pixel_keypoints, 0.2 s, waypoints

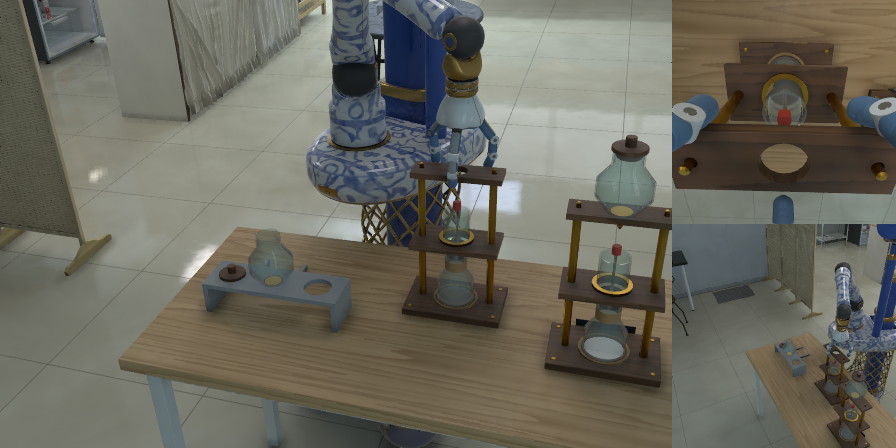R 238 -112 1478, 5 87 50, 67 34 -66, 103, tips 0 -59 146, 49 29 147, -55 31 146. Base. Camera 957, -7 -87 -49

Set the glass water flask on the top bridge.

R623325500599400499645426501t500503500i500499500m502499500 B500500500
